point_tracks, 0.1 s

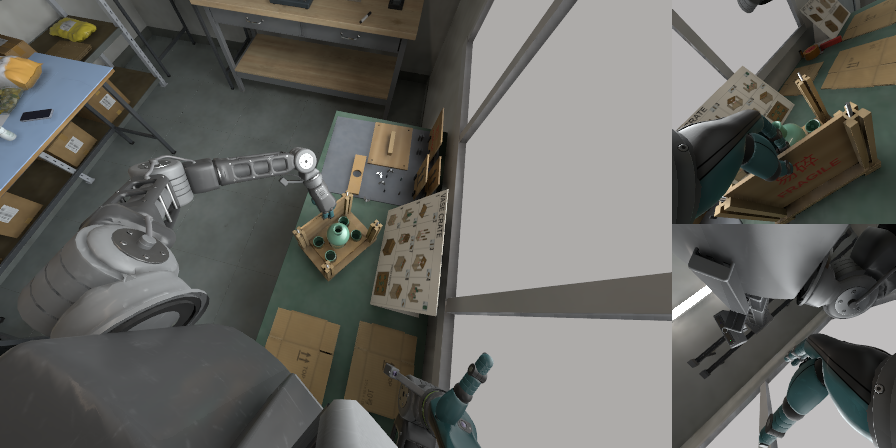R 181 207 249, 33 -83 -45, -31 35 -88, 96, tips 15 -12 123, 21 106 124, 4 106 125, -13 107 122. L -45 -39 829, 2 38 93, -64 -71 30, 1, tips 15 -40 125, 24 -55 125, 6 -56 126, -10 -43 56. Base. Head 45 69. Camera 943, 0 -36 -93
0: (440.1, 450.4, 0.302)
1: (483.7, 362.3, 0.300)
2: (519.7, 480.3, 0.198)
3: (0.015, -0.012, 0.123)
4: (0.021, 0.106, 0.124)
5: (0.004, 0.106, 0.125)
6: (-0.013, 0.107, 0.122)
10: (320.1, 196.7, 0.717)
11: (321.1, 210.4, 0.832)
12: (324.6, 214.3, 0.825)
13: (0.015, -0.040, 0.125)
14: (0.024, -0.055, 0.125)
15: (0.006, -0.056, 0.126)
16: (-0.010, -0.043, 0.056)
base: (0.000, 0.000, 0.000)
head: (0.784, 1.200)

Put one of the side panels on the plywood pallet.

0: (440.2, 450.4, 0.302)
1: (483.7, 362.3, 0.300)
2: (519.6, 480.4, 0.198)
10: (320.1, 198.3, 0.728)
11: (321.2, 211.6, 0.842)
12: (324.5, 215.4, 0.836)
13: (0.016, -0.059, 0.118)
14: (0.022, -0.046, 0.121)
15: (0.006, -0.046, 0.121)
head: (0.782, 1.200)
